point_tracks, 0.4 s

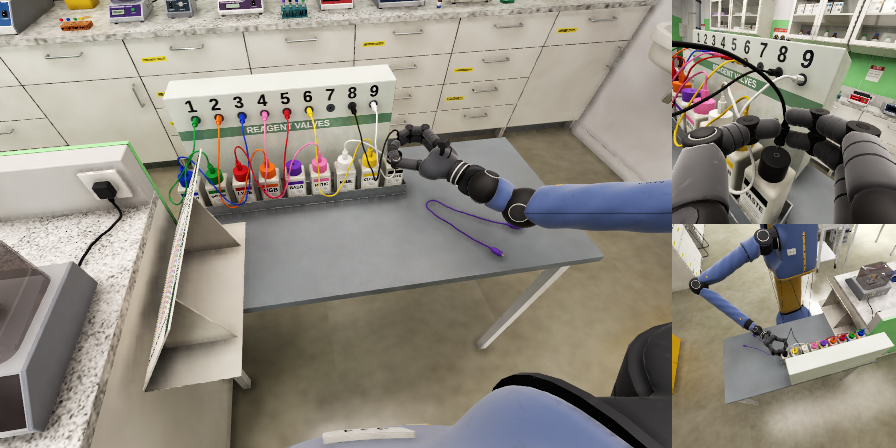R 165 -230 874, -71 -55 45, 69 -66 30, 4, tips 0 -15 158, 15 10 160, -15 12 160. Base. Camera 1507, 0 -64 -77
0: (432.5, 158.6, 0.820)
1: (392.5, 141.1, 0.870)
2: (398.1, 136.0, 0.877)
3: (0.000, -0.015, 0.158)
4: (0.015, 0.010, 0.160)
5: (-0.015, 0.012, 0.160)
base: (0.000, 0.000, 0.000)

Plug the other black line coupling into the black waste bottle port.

0: (432.5, 163.1, 0.829)
1: (393.6, 144.6, 0.878)
2: (398.2, 140.3, 0.884)
3: (0.000, 0.001, 0.148)
4: (0.015, -0.003, 0.152)
5: (-0.015, -0.002, 0.152)
base: (0.000, 0.000, -0.001)
